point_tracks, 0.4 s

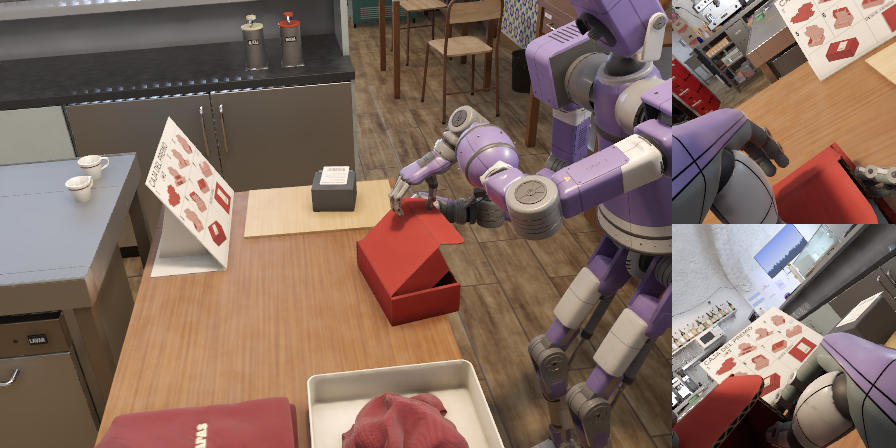R 159 -14 1607, -84 44 -31, -53 -55 64, 2, tips 15 34 125, 22 52 125, 5 50 125, -12 46 120. L 179 -43 1515, -3 87 50, 97 -9 21, 61, tips 15 -10 124, 21 -87 125, 4 -86 126, -12 -87 122. Base. Camera 1764, -6 -86 -52
0: (438.6, 196.1, 1.644)
1: (402.6, 219.6, 1.600)
2: (397.2, 214.7, 1.614)
3: (0.015, 0.034, 0.125)
4: (0.022, 0.052, 0.125)
5: (0.005, 0.050, 0.125)
6: (-0.012, 0.046, 0.120)
10: (417.4, 156.9, 1.455)
11: (429.2, 203.1, 1.524)
12: (395.9, 206.0, 1.506)
13: (0.015, -0.010, 0.124)
14: (0.021, -0.087, 0.125)
15: (0.004, -0.086, 0.126)
16: (-0.012, -0.087, 0.122)
base: (0.000, 0.000, 0.000)

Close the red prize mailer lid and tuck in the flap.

0: (438.6, 196.1, 1.644)
1: (405.4, 222.2, 1.592)
2: (394.5, 212.2, 1.621)
3: (0.014, 0.025, 0.124)
4: (0.021, 0.066, 0.126)
5: (0.005, 0.065, 0.125)
6: (-0.012, 0.066, 0.122)
10: (417.4, 157.0, 1.455)
11: (429.6, 203.2, 1.524)
12: (395.4, 206.1, 1.506)
13: (0.015, -0.009, 0.124)
